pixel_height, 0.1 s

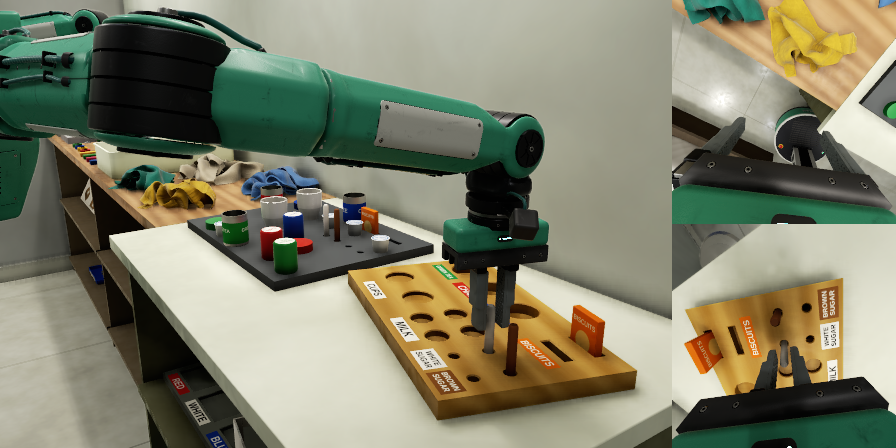R 178 310 651, 0 100 0, -98 0 -21, 19. L -563 137 1442, 0 100 0, 79 0 -62, 110. Base. Camera 378, -1 28 96, 100 2 0

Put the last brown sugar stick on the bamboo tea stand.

R489314072500500500506 L103116241500500500500 B500500500
